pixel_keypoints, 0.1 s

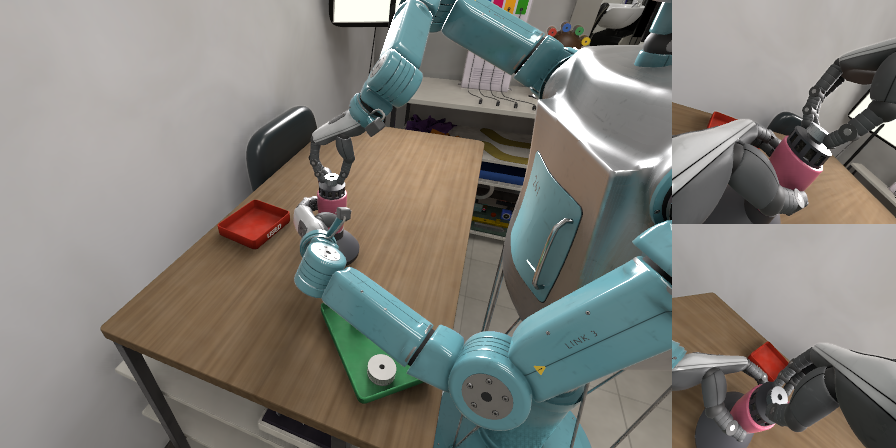R -9 -96 720, -1 80 60, -91 -25 33, 20, tips 15 27 124, 24 62 126, 6 63 125. L -8 -34 767, 53 -31 79, 84 32 -44, 52, tips 15 -14 124, 21 -81 125, 4 -81 125. Base. Camera 541, 0 -81 -59

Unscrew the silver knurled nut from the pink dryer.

R495340500500429504489425496t500516496i499490497m500493497 L461501500507481504485469496t503464490i499525495m500515496
